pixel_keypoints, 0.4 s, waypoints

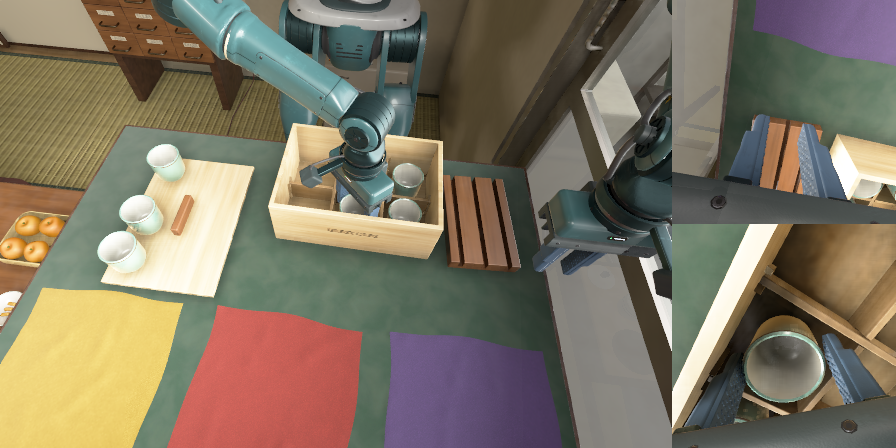R 35 -26 659, -3 53 85, -59 -70 41, 65. L 285 50 467, -2 52 85, -99 -12 5, 26. Base. Camera 1342, 2 -52 -85

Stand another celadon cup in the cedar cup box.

R528362385536467401505417406 B500500500
